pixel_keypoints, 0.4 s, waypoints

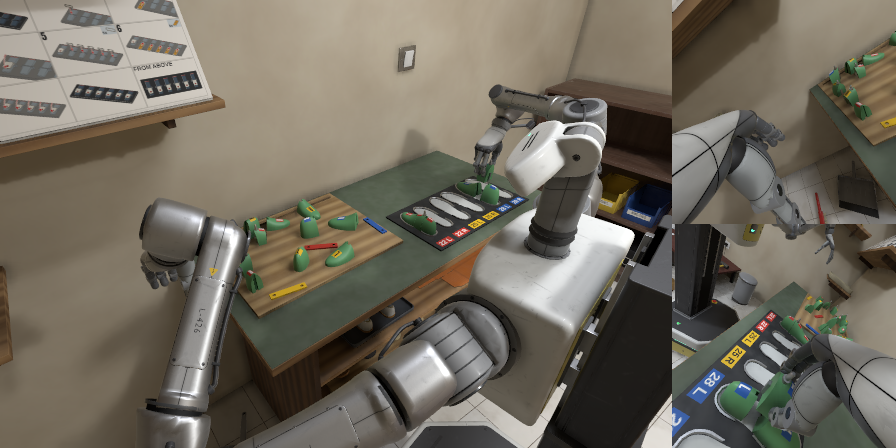R 539 -194 1414, 3 83 55, -79 35 -49, 37, tips 14 24 134, 26 78 135, 7 77 135, -11 47 60. L -287 129 739, 3 83 56, 70 38 -60, 104, tips 9 10 133, 25 -112 135, 7 -113 135, -11 -113 131. Base. Camera 761, -3 -83 -56

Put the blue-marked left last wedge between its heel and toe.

R653378508651423505643428510t501525493i499487497m499488496r500499500 L331524500364626500333578500 B500500500
